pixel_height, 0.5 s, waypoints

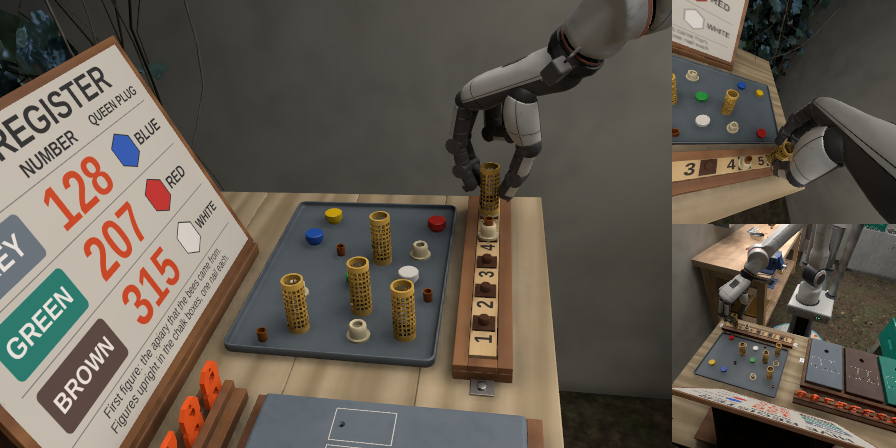R 169 420 813, -6 100 3, -70 -6 71, 27, tips 21 42 176, 34 91 178, 9 91 178, -14 58 88, -31 56 81. Camera 498, -5 50 87, 100 9 0

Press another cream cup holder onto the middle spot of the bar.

R490169094500500500501t499501500i500500500m500500500r500500505l500499504
